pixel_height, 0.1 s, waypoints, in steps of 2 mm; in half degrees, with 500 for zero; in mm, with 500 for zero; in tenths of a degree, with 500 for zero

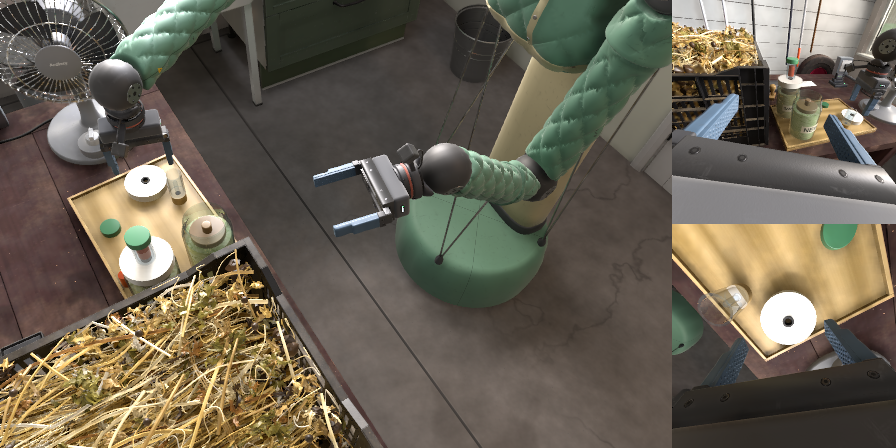R -343 902 756, 0 100 0, -96 0 -29, 98. L 38 750 556, -94 13 -31, -29 14 95, 110. Base. Camera 1771, 5 82 57, 100 -6 0

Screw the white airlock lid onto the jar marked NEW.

R139165429499502501500 L330203511499501499500 B499500500
